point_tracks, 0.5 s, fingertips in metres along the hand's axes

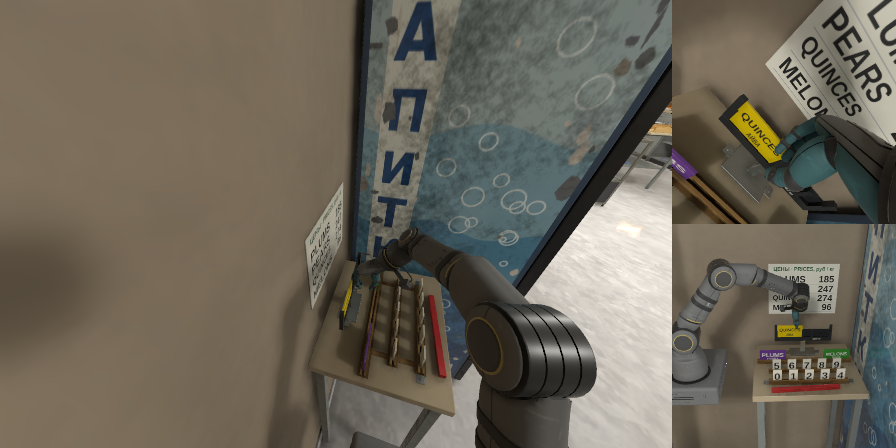R 89 187 676, 1 78 62, -97 -15 21, 19, tips 13 24 104, 18 55 105, 4 55 105. Base. Camera 709, 0 -82 -57
0: (367.7, 257.6, 0.602)
1: (371.0, 286.3, 0.672)
2: (358.1, 283.6, 0.680)
3 thumb: (0.013, 0.024, 0.104)
4 index: (0.018, 0.055, 0.105)
5 middle: (0.004, 0.055, 0.105)
base: (0.000, 0.000, 0.000)

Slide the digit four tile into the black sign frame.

0: (407.4, 255.4, 0.644)
1: (405.8, 277.4, 0.729)
2: (393.5, 274.7, 0.737)
3 thumb: (0.013, 0.023, 0.105)
4 index: (0.017, 0.055, 0.105)
